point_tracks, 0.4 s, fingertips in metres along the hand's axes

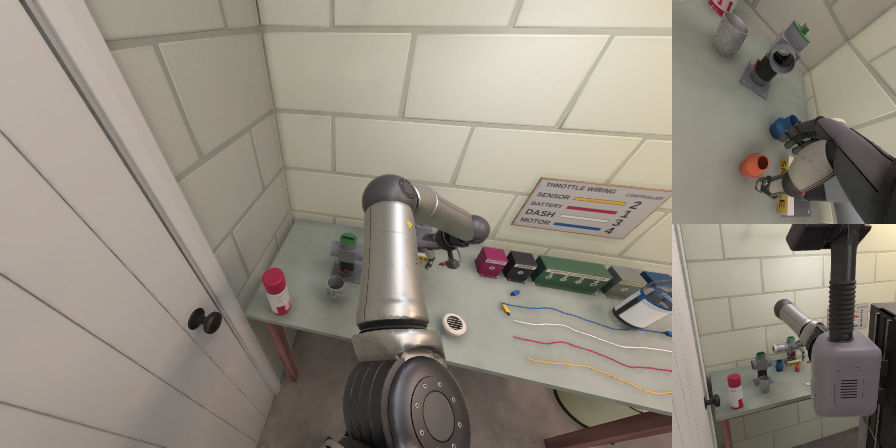R 246 111 728, 0 75 66, -77 -42 48, 54, tips 12 6 105, 18 72 105, 4 72 105, -11 72 102. Base. Head -57 41. Camera 641, 0 -75 -66
0: (425.4, 230.8, 0.648)
1: (427.3, 265.7, 0.710)
2: (404.6, 253.7, 0.745)
3 thumb: (0.012, 0.006, 0.105)
4 index: (0.018, 0.072, 0.105)
5 middle: (0.004, 0.072, 0.105)
6 ring: (-0.011, 0.072, 0.102)
base: (0.000, 0.000, 0.000)
head: (-0.999, 0.721)

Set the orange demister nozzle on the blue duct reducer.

0: (425.6, 231.8, 0.650)
1: (427.6, 266.4, 0.711)
2: (404.8, 254.6, 0.747)
6 ring: (-0.011, 0.073, 0.102)
